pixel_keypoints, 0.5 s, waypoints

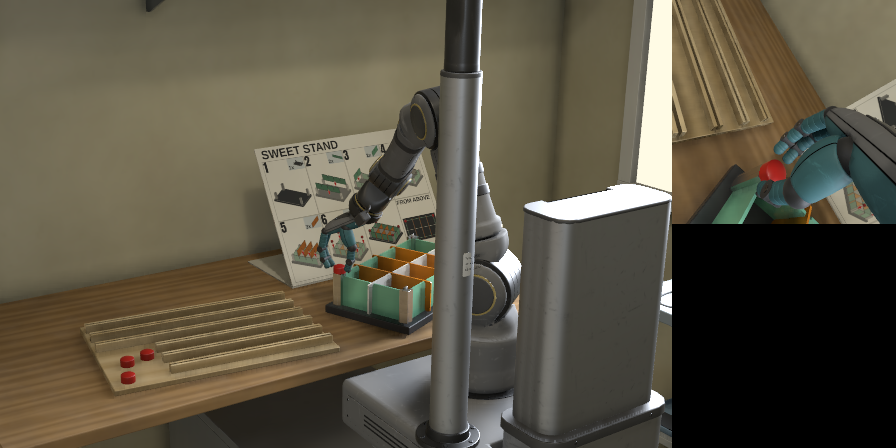R 4 77 1890, 0 96 30, -82 -17 55, 30, tips 13 18 105, 18 61 105, 3 61 105. Base. Camera 1597, 0 -95 -30

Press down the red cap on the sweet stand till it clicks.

R501473500511566502491560500t500504500i500496501m500497500 B500500500
